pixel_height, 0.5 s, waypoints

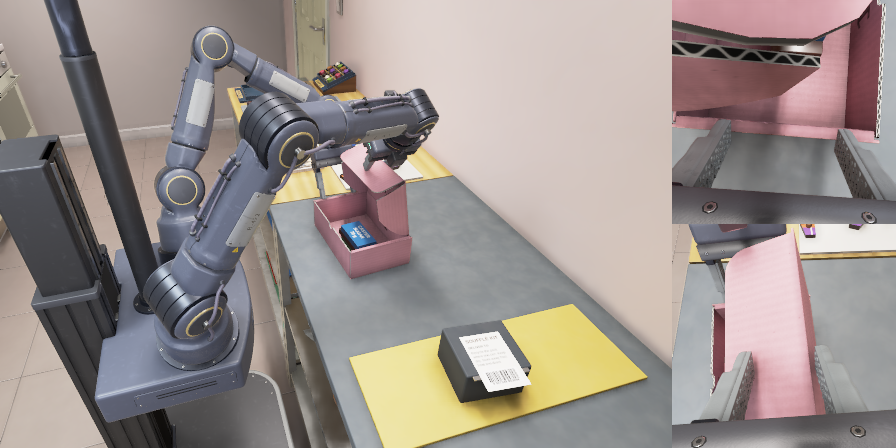R 99 472 943, -23 77 59, 93 0 37, 46. L 6 618 1062, 17 90 -40, -92 0 -38, 80. Base. Camera 708, 0 56 83, 100 0 0

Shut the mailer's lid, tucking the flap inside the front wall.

R359184187495497497504 L337193081502500500501 B500500500
